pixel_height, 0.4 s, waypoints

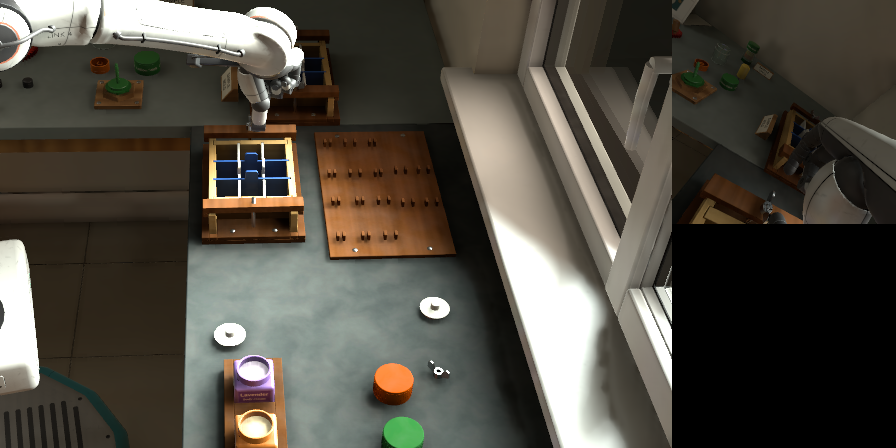R -87 1052 1514, 0 100 10, 0 -10 100, 34, tips 19 29 165, 21 108 169, 9 62 105, -14 57 94, -31 56 84. Base. Camera 1131, 4 65 76, 100 -5 0

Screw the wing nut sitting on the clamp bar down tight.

R248112079500500500504t503496501i500501501m500500500r500500500l500500500 B500500500
